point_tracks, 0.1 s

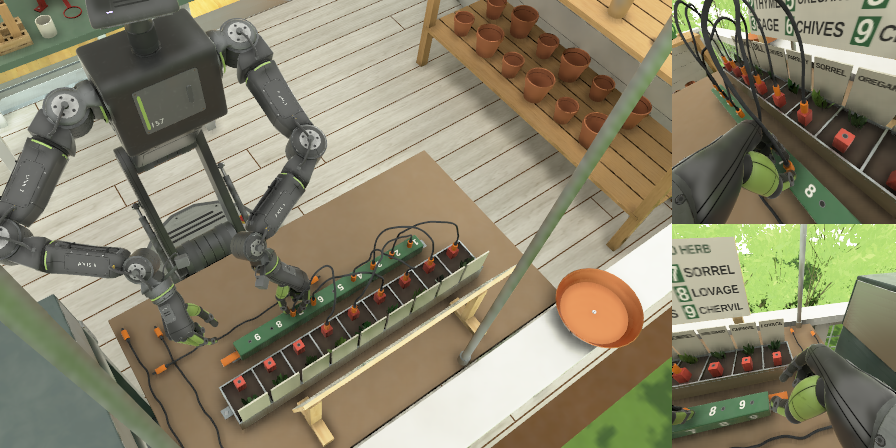R -283 246 1333, 59 38 71, 10 84 -53, 12, tips 15 28 125, 15 66 126, 6 44 74, -10 40 66, -21 39 59. L -105 212 1442, -6 82 56, -98 8 -21, 6, tips 15 -31 124, 16 -62 126, 7 -44 74, -10 -40 66, -22 -39 59. Base. Camera 2206, 3 -53 -85
0: (170.5, 316.5, 1.248)
1: (212.1, 323.6, 1.342)
2: (211.9, 336.9, 1.325)
3: (0.015, 0.028, 0.125)
4: (0.015, 0.066, 0.126)
5: (0.006, 0.044, 0.074)
6: (-0.010, 0.040, 0.066)
7: (-0.021, 0.039, 0.059)
10: (293.5, 270.7, 1.375)
11: (287.5, 308.9, 1.439)
12: (298.0, 307.7, 1.445)
13: (0.015, -0.031, 0.124)
14: (0.016, -0.062, 0.126)
15: (0.007, -0.044, 0.074)
16: (-0.010, -0.040, 0.066)
17: (-0.022, -0.039, 0.059)
base: (0.000, 0.000, 0.000)

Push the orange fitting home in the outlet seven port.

0: (170.4, 316.5, 1.248)
1: (212.0, 323.8, 1.342)
2: (211.8, 336.8, 1.325)
4: (0.015, 0.066, 0.125)
6: (-0.010, 0.041, 0.066)
10: (293.4, 270.8, 1.374)
11: (288.3, 308.8, 1.440)
12: (296.8, 307.9, 1.444)
13: (0.015, -0.034, 0.124)
14: (0.016, -0.057, 0.126)
17: (-0.021, -0.039, 0.060)
